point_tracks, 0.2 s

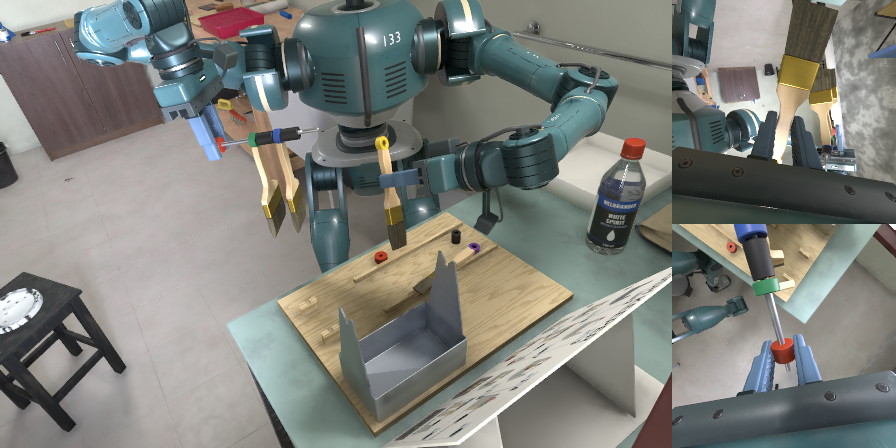R -186 -120 720, 25 79 55, -17 60 -78, 23. L 89 -69 719, -74 6 67, -64 21 -73, 18. Base. Camera 1433, -13 -79 -61
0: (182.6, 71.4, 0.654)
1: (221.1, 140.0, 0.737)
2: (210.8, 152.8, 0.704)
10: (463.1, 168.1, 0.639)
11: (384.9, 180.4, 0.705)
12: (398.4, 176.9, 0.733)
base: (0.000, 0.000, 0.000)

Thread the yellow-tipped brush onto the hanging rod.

0: (182.2, 71.2, 0.654)
1: (218.4, 143.0, 0.728)
2: (213.5, 149.0, 0.712)
10: (460.3, 164.8, 0.639)
11: (381.7, 175.7, 0.701)
12: (387.8, 172.5, 0.717)
